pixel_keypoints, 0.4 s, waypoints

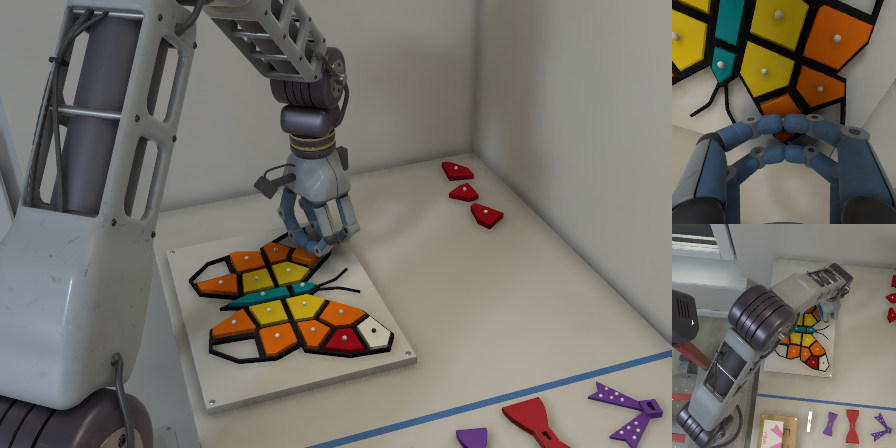R -23 30 1179, 5 85 52, -64 -38 67, 0, tips 18 -8 130, 18 7 131, -18 6 130, -18 -6 130. Base. Camera 1468, -5 -85 -52

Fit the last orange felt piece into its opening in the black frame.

R478425504t500503498i500494497m500495497r500505497
